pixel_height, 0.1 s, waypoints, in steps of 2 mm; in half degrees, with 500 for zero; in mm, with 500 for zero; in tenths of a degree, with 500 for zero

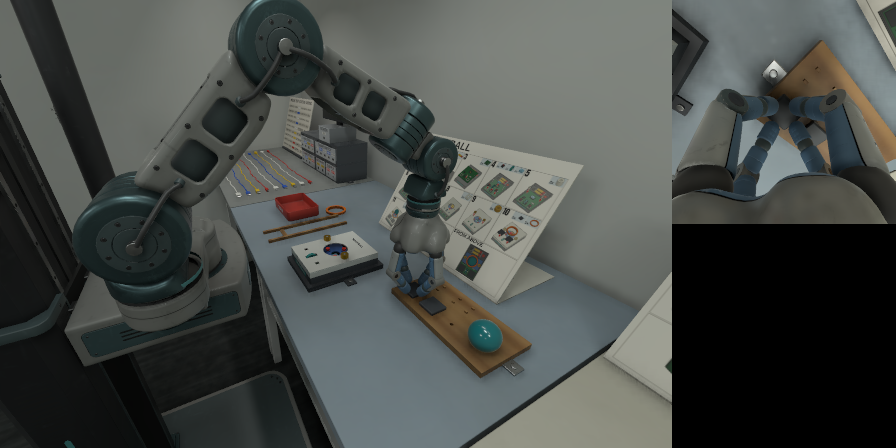R 153 389 504, 0 100 0, 44 -1 -90, 25, tips 0 -22 157, 22 0 157, 0 22 158, -21 0 157. Base. Camera 1224, -1 45 90, 100 2 0

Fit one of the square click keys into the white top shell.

R414282417500500500499t500500500i501500500m500500500r500500500 B501500500
